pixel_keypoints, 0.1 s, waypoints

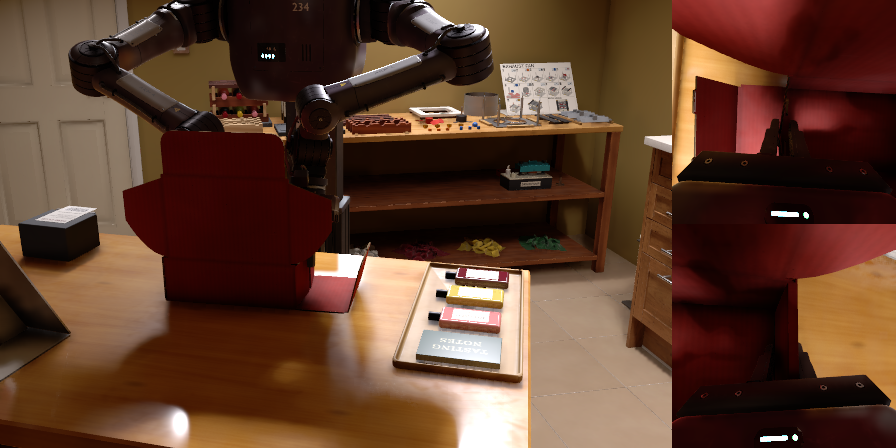R -300 93 1353, -27 96 -10, -96 -27 1, 27. L -57 67 1297, -5 100 -1, -98 -5 20, 14. Base. Camera 1445, 0 -95 -31

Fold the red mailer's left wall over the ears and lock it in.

R361490503352584501332575501 L476425472461523489491524487 B500500500
